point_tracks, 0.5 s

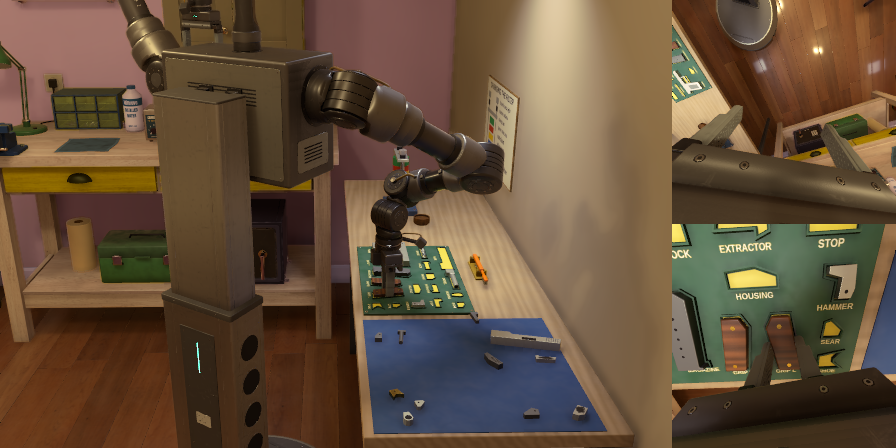R 138 172 1900, 1 93 36, 19 35 -92, 30. L -386 -497 2082, 0 93 36, -84 -20 51, 110. Base. Camera 863, 0 -93 -36
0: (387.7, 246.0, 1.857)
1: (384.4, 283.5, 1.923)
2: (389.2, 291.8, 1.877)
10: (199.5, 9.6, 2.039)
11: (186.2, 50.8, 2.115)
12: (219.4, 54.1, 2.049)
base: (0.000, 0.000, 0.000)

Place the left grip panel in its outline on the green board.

0: (387.6, 247.0, 1.858)
1: (382.7, 281.8, 1.940)
2: (390.9, 295.8, 1.862)
10: (199.5, 9.6, 2.039)
11: (186.1, 50.8, 2.116)
12: (219.3, 54.1, 2.049)
